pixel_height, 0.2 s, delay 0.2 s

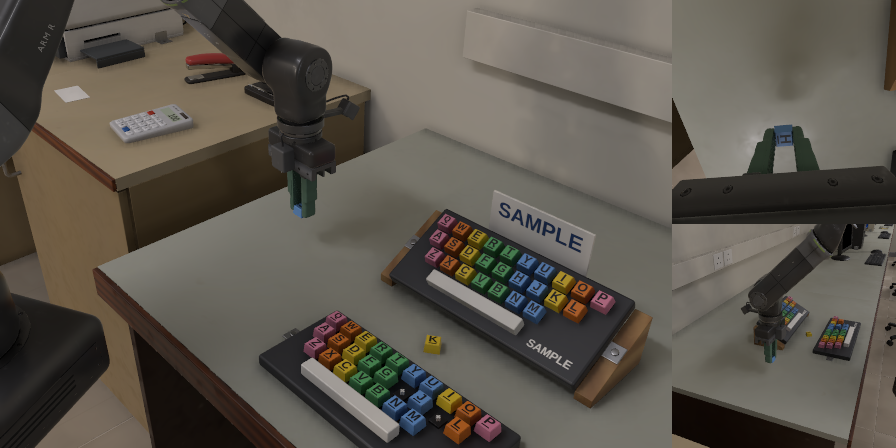R -52 581 988, 0 100 0, 63 0 -78, 20. Base. Camera 654, 0 53 85, 100 0 0

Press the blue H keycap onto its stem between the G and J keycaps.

R325239074500446499480
